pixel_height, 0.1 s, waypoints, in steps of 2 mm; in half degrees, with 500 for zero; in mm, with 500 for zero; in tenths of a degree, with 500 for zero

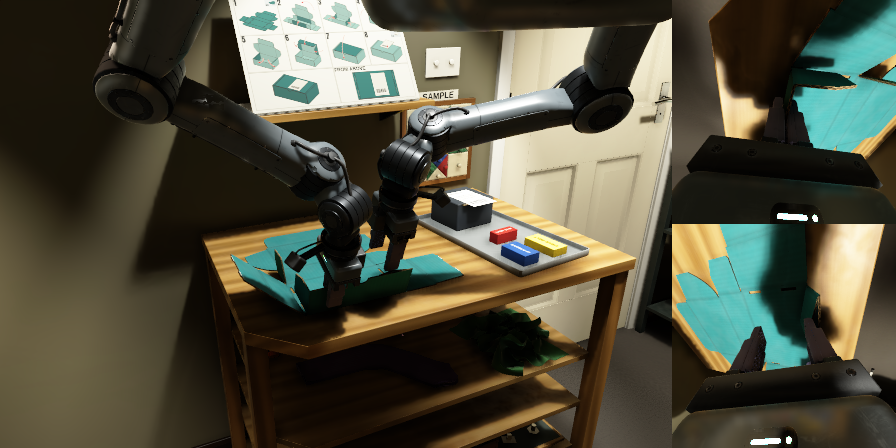R 82 417 890, -14 94 31, 38 34 -86, 55. L -20 470 817, -13 94 32, -36 -35 87, 7. Base. Camera 1308, -1 37 93, 100 3 0

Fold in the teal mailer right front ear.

R381242452501483501500 L331296419500499500493 B500500500
